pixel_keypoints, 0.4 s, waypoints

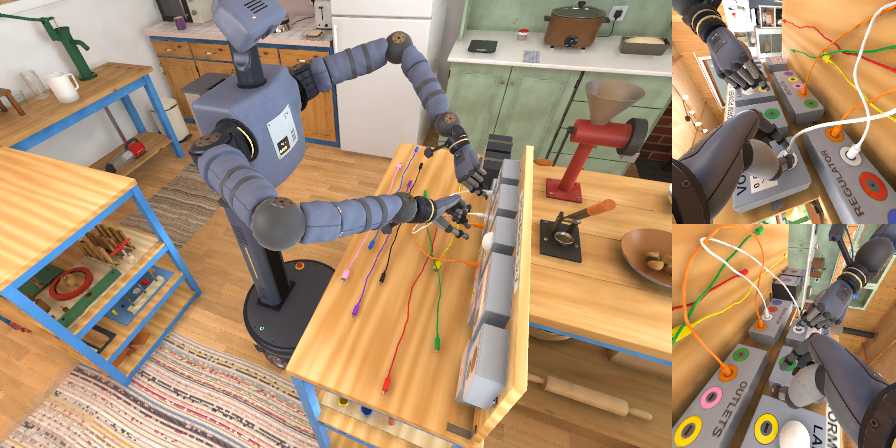R 336 15 890, 79 59 14, 38 -67 64, 12, tips 15 27 124, 15 66 125, 6 43 74, -10 40 66, -21 39 59. L 430 -99 997, 76 63 16, 42 -66 63, 1, tips 15 -36 124, 17 -58 125, 7 -45 63, -10 -43 56, -22 -42 51. Base. Camera 1691, -7 -71 -70

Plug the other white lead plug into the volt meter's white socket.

R593466500626515497629500503t500499499i500499500m500500500r500500500l501499500 L618409500647444502646453497t500504500i500496500m500500500r500500500l500500500 B500500500
